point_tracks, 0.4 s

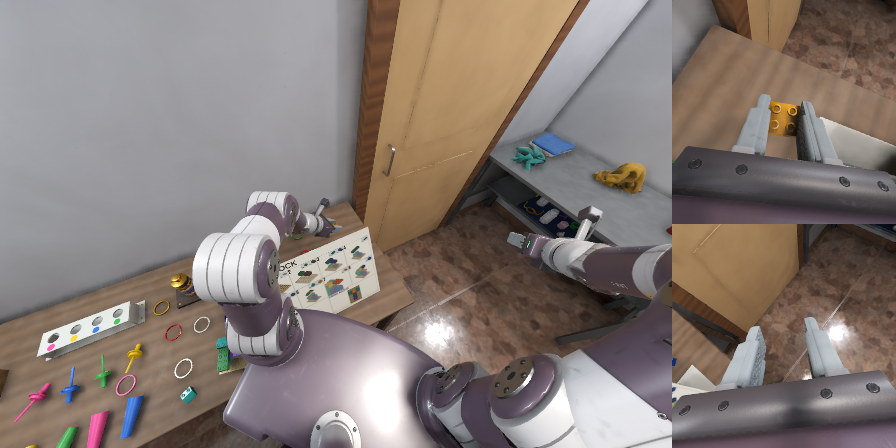R 482 44 572, 23 -12 96, 94 26 -20, 43. L -3 7 916, 55 5 84, 64 63 -45, 31. Base. Camera 905, 0 -60 -80
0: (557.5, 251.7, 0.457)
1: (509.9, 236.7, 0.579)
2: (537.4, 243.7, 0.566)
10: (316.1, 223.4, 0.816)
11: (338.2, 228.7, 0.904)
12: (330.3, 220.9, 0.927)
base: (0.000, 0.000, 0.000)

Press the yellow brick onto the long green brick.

0: (557.6, 251.8, 0.457)
1: (510.1, 236.8, 0.579)
2: (537.5, 243.7, 0.566)
10: (316.2, 223.5, 0.816)
11: (335.9, 226.3, 0.911)
12: (332.8, 223.3, 0.920)
base: (-0.003, 0.002, 0.066)
